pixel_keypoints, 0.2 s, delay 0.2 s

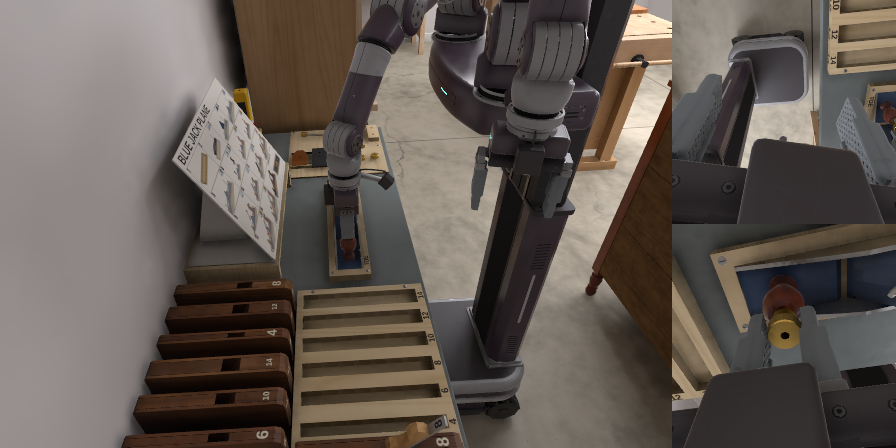R 26 10 984, 5 78 62, -4 -62 78, 26. L 267 -32 657, 4 78 63, -97 -12 21, 94. Base. Camera 716, -5 -78 -62

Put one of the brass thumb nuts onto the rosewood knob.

R508444506511518508510502503 L692360500635461500713473500 B500500500
